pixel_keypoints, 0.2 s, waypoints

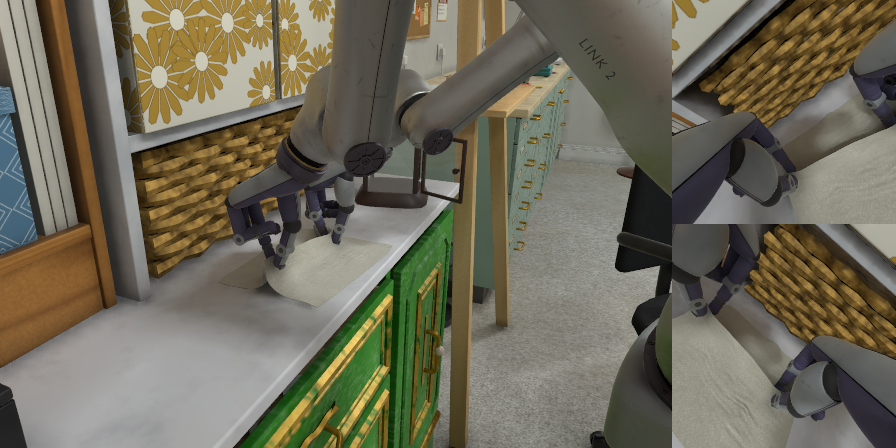R -10 16 883, 1 93 36, -95 -10 29, 0, tips 18 42 138, 23 56 138, 5 37 98, -11 30 85. L -95 45 744, 0 93 36, 91 15 -39, 0, tips 17 -34 136, 22 -50 136, 5 -32 82, -11 -29 72. Camera 1135, -1 -93 -36

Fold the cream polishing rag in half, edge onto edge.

R492406499499512499487510500t500511496i499492497m500498495r500499495 L428423500440550499425545501t500495499i499505498m500501501r500500500
